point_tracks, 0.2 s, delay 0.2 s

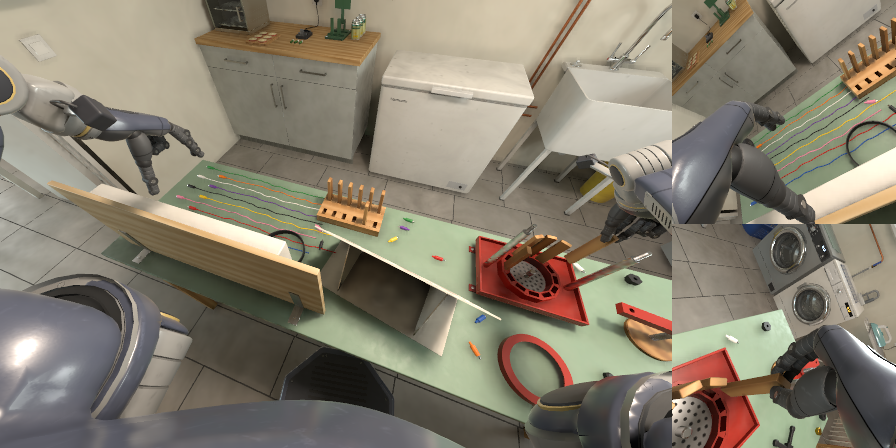R 661 29 537, 9 76 64, 98 -18 8, 7, tips 15 36 124, 23 58 125, 6 57 125, -10 42 56, -22 42 51. L -319 -110 446, 0 59 81, -33 77 -55, 96, tips 15 12 123, 23 -106 124, 6 -106 125, -10 -40 66, -21 -39 60. Base. Camera 1470, 0 -58 -81
0: (651.0, 192.7, 0.461)
1: (605.4, 236.2, 0.536)
2: (615.3, 234.2, 0.538)
3: (0.015, 0.036, 0.124)
4: (0.023, 0.058, 0.125)
5: (0.006, 0.057, 0.125)
6: (-0.010, 0.042, 0.056)
7: (-0.022, 0.042, 0.051)
10: (130.4, 107.1, 0.349)
11: (152.5, 187.4, 0.414)
12: (194.7, 150.6, 0.478)
13: (0.015, 0.012, 0.123)
14: (0.023, -0.106, 0.124)
15: (0.006, -0.106, 0.125)
16: (-0.010, -0.040, 0.066)
17: (-0.021, -0.039, 0.060)
base: (0.000, 0.000, 0.000)

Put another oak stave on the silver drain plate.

0: (622.3, 210.4, 0.508)
1: (585.6, 247.8, 0.584)
2: (592.6, 246.4, 0.585)
3: (0.017, 0.055, 0.118)
4: (0.022, 0.049, 0.122)
5: (0.006, 0.048, 0.122)
6: (-0.011, 0.043, 0.056)
7: (-0.021, 0.042, 0.051)
10: (130.6, 107.5, 0.349)
11: (152.5, 187.7, 0.414)
12: (194.7, 150.9, 0.478)
